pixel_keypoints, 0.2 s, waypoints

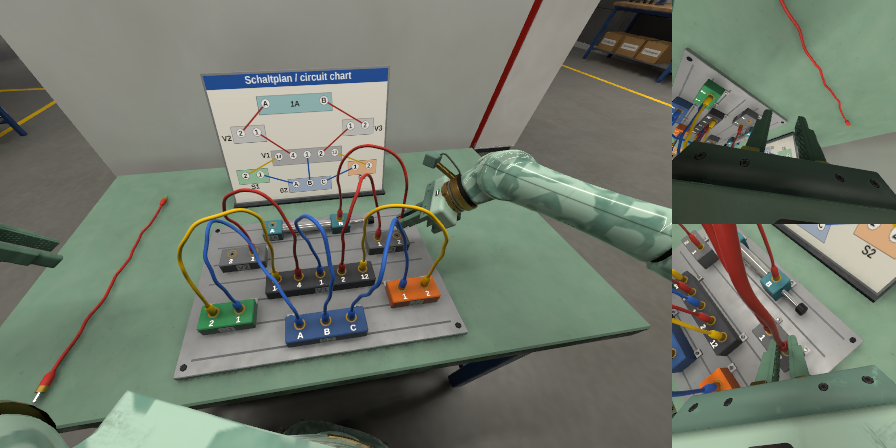R 150 -7 548, -59 35 73, 37 -69 62, 13. L -465 45 388, 30 39 87, -69 -54 48, 34. Base. Head 12 47. Camera 495, 0 -68 -74

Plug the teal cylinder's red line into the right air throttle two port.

R613463509563500514565491500 L108496501 B500500500 E500500
